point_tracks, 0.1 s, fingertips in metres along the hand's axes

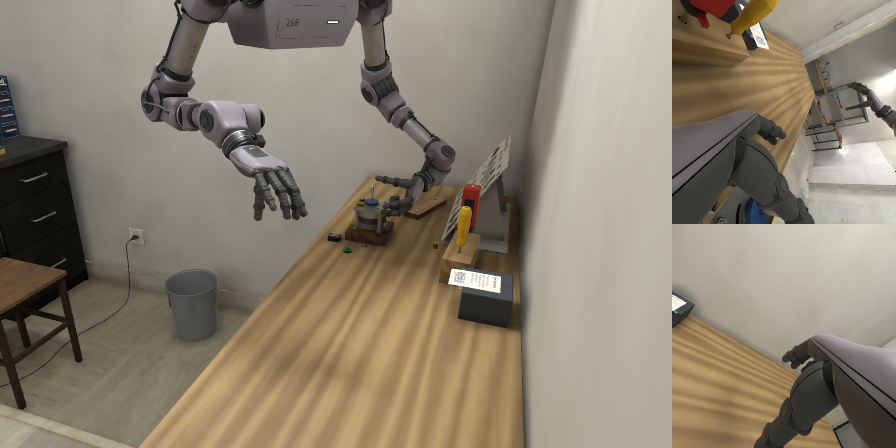R -111 -20 940, 15 98 11, 74 -4 -67, 96, tips 15 -12 123, 26 105 124, 5 106 125, -16 106 122, -40 102 103. L 134 -88 1427, -98 0 -19, -12 -79 60, 96, tips 15 12 123, 26 -104 125, 5 -106 125, -11 -40 66, -27 -38 59. Base. Camera 658, 3 -91 -41
0: (266.0, 149.1, 0.927)
1: (257.3, 213.9, 0.979)
2: (297.6, 210.5, 0.901)
3 thumb: (0.015, -0.012, 0.123)
4 index: (0.026, 0.105, 0.124)
5 middle: (0.005, 0.106, 0.125)
6 ring: (-0.016, 0.106, 0.122)
7 little: (-0.040, 0.102, 0.103)
10: (421.2, 192.9, 1.449)
11: (378.2, 177.7, 1.462)
12: (385.1, 208.2, 1.392)
13 thumb: (0.015, 0.012, 0.123)
14 index: (0.026, -0.104, 0.125)
15 middle: (0.005, -0.106, 0.125)
16 ring: (-0.011, -0.040, 0.066)
17 little: (-0.027, -0.038, 0.059)
base: (0.000, 0.000, 0.000)

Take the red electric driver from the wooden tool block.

0: (266.1, 149.0, 0.928)
1: (257.4, 213.9, 0.979)
2: (297.8, 210.4, 0.901)
10: (422.3, 183.4, 1.438)
11: (379.3, 169.4, 1.448)
12: (385.7, 197.1, 1.384)
13 thumb: (0.015, 0.003, 0.124)
14 index: (0.025, -0.093, 0.126)
15 middle: (0.005, -0.098, 0.125)
